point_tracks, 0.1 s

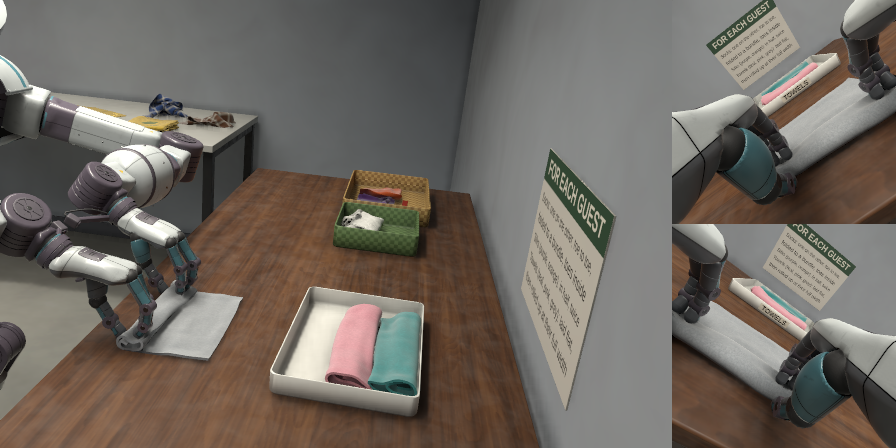R -365 181 1116, 23 94 27, 97 -19 -17, 20, tips 22 37 153, 29 77 155, 6 78 154. L -334 125 1284, 23 94 27, -94 15 30, 20, tips 21 -37 153, 30 -77 155, 6 -78 154. Base. Camera 1402, 9 -94 -33
0: (106.8, 262.8, 1.084)
1: (118.8, 326.8, 1.119)
2: (139.3, 323.1, 1.113)
3: (0.022, 0.037, 0.153)
4: (0.029, 0.077, 0.155)
5: (0.006, 0.078, 0.154)
10: (153.3, 229.3, 1.252)
11: (162.7, 285.4, 1.290)
12: (179.8, 283.1, 1.278)
13: (0.021, -0.037, 0.153)
14: (0.030, -0.077, 0.155)
15: (0.006, -0.078, 0.154)
base: (0.000, 0.000, 0.000)

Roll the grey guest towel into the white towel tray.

0: (108.0, 262.5, 1.083)
1: (122.1, 326.1, 1.118)
2: (138.2, 323.2, 1.113)
3: (0.021, 0.041, 0.153)
4: (0.029, 0.070, 0.155)
5: (0.006, 0.073, 0.154)
10: (154.2, 229.1, 1.252)
11: (165.1, 285.0, 1.289)
12: (179.1, 283.1, 1.279)
13: (0.021, -0.040, 0.153)
14: (0.030, -0.071, 0.154)
15: (0.006, -0.073, 0.154)
